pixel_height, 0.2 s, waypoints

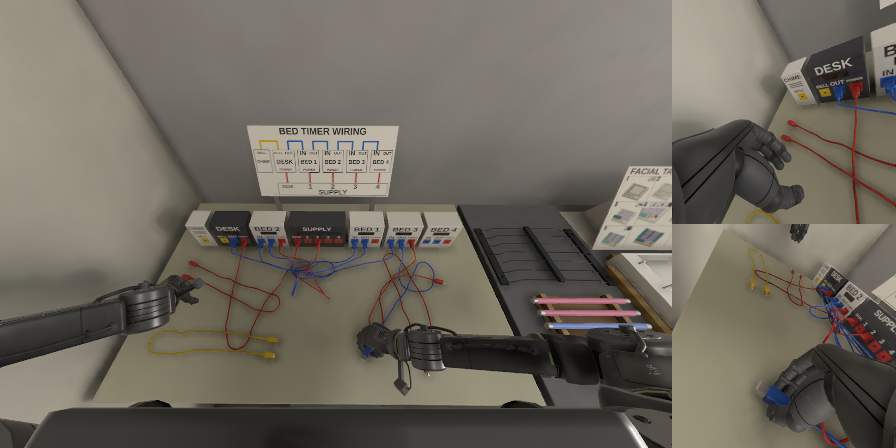R 88 691 125, -8 99 -11, -80 0 60, 15, tips 12 25 104, 18 52 106, 4 53 105, -11 53 102, -23 54 92. L -379 572 232, 10 99 10, 71 0 -71, 28, tips 13 -19 104, 17 -60 105, 3 -59 105, -11 -60 102, -23 -62 91. Base. Head 0 50. Camera 705, 0 77 64, 100 0 0

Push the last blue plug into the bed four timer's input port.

R367349013500500500494t500502500i500496500m500496500r500495500l500495500 L191294133500500500499t500500500i500500500m500500499r500500500l500500500 B500500500 E500500
